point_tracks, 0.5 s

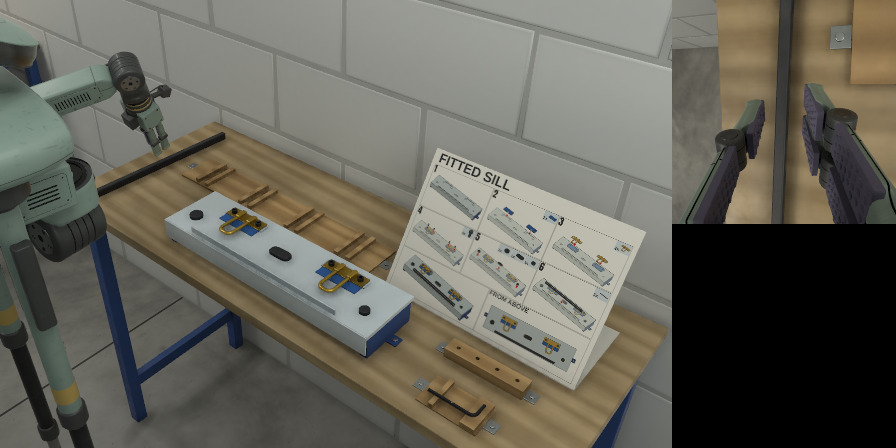R -448 -203 1791, 4 52 86, 74 56 -37, 30. Base. Camera 976, 1 -81 -59
0: (141.0, 109.3, 1.689)
1: (147.5, 135.6, 1.801)
2: (160.6, 146.1, 1.782)
base: (0.000, 0.000, 0.000)

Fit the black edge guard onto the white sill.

0: (155.3, 106.9, 1.777)
1: (156.2, 145.9, 1.862)
2: (168.0, 152.7, 1.835)
